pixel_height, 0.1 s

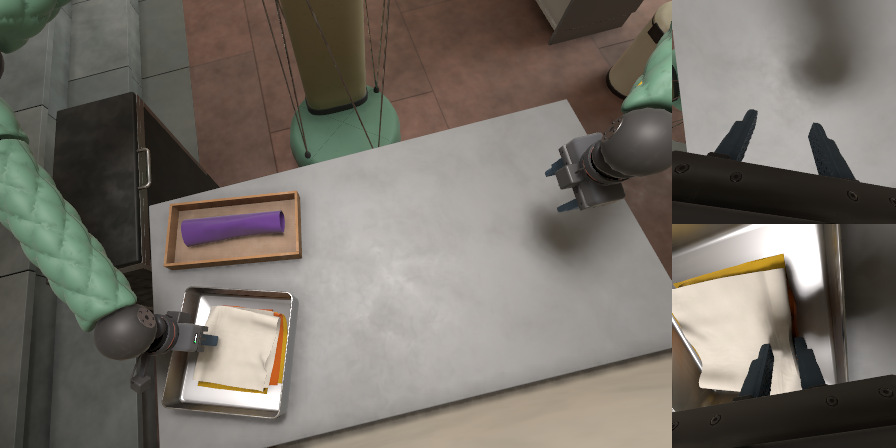R -357 782 42, 20 98 -2, -98 20 7, 26. L 352 659 301, -3 99 15, 18 16 -97, 60. Base. Camera 830, -9 93 35, 99 10 0

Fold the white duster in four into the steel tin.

R199339055501500506500 L559188171500500500500 B500500500
